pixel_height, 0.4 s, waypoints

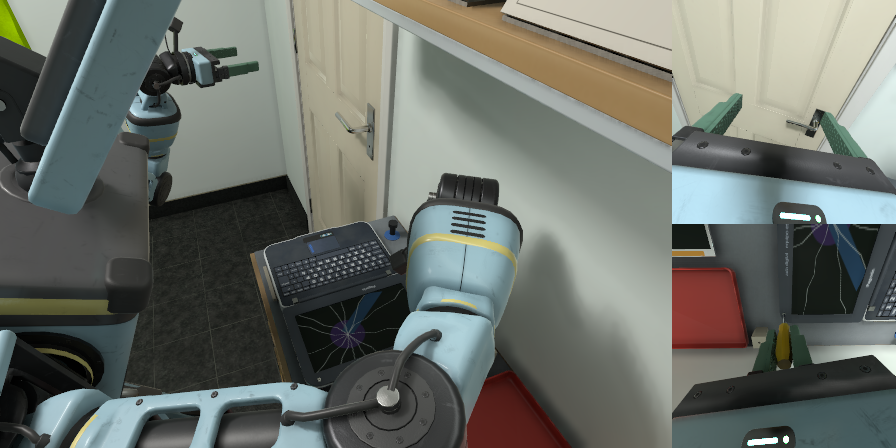R 153 524 412, 0 100 2, -54 -1 84, 19. L -230 308 970, 82 7 56, 56 3 -83, 110. Base. Camera 663, -2 65 76, 100 3 0

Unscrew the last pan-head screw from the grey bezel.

R442301143500586501482 L241058355 B500500500
